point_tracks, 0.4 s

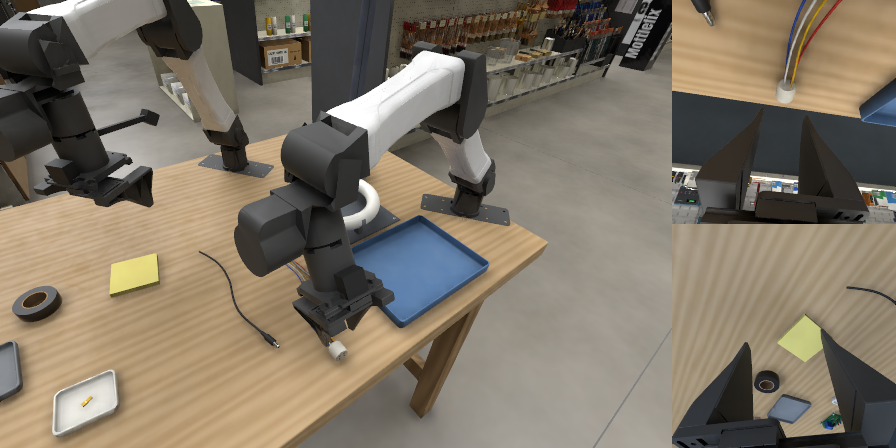R -364 -48 597, -3 77 63, 97 17 -16, 75. L 1 148 474, 26 93 25, 83 -35 44, 42. Camera 469, 3 -77 -63
0: (100.9, 131.8, 0.521)
1: (105.2, 191.8, 0.605)
2: (152.4, 200.4, 0.590)
10: (312.0, 250.9, 0.444)
11: (353.3, 318.6, 0.488)
12: (316.7, 340.3, 0.460)

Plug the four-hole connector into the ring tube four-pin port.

10: (309.6, 262.9, 0.453)
11: (351.2, 327.3, 0.498)
12: (316.1, 350.1, 0.469)
